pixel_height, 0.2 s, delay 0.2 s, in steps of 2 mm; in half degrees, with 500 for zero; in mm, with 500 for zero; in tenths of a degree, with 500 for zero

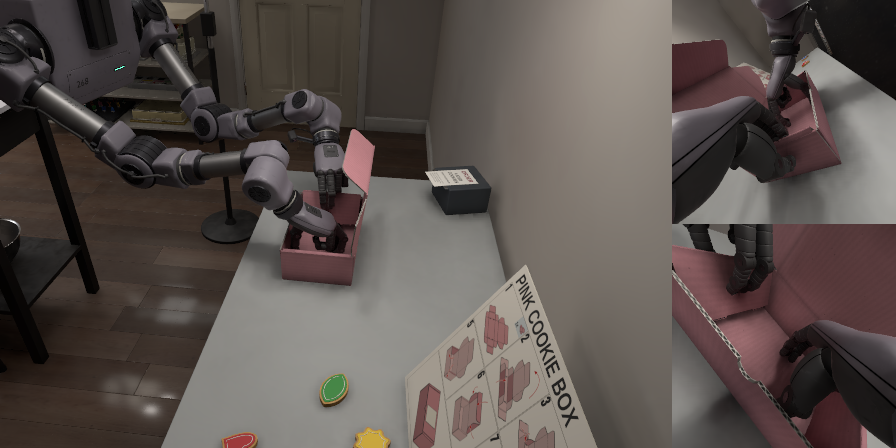R -28 689 916, 1 100 -1, 98 -1 22, 69, tips 15 3 124, 24 87 125, 5 87 125, -11 40 65, -27 38 59. L -13 650 1060, 5 96 -29, -14 29 95, 17, tips 15 -32 123, 22 -62 125, 5 -66 125, -12 -41 60, -27 -39 54. Base. Camera 1506, 1 56 83, 100 -2 0

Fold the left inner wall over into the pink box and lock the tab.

R314255401501500500499t500502500i500501500m500502500r500500500l500500500 L323201427500500500484t504480493i499507498m500513495r500499499l500499499 B500500500
